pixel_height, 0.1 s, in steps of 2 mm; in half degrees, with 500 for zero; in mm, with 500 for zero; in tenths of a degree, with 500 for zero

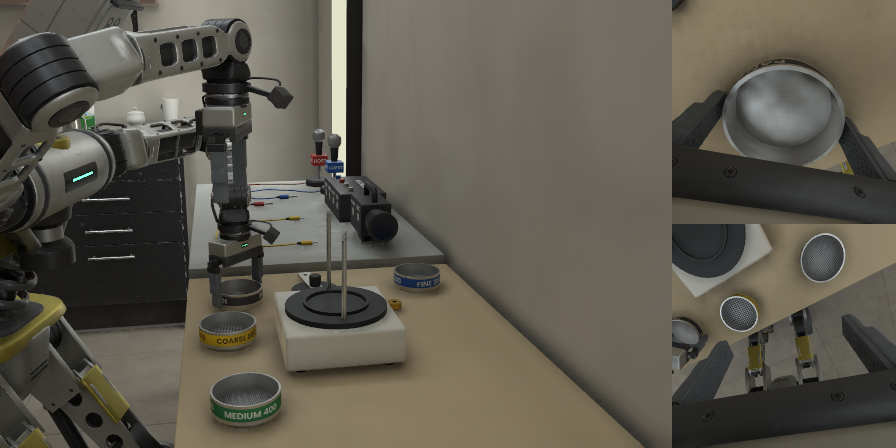R -157 202 981, 0 100 0, -8 0 -100, 110. L -204 496 1312, 1 100 0, -57 0 -82, 110. Base. Camera 1298, 0 26 97, 100 0 0

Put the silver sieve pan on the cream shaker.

R230185548 L237291401500500500460 B500500500
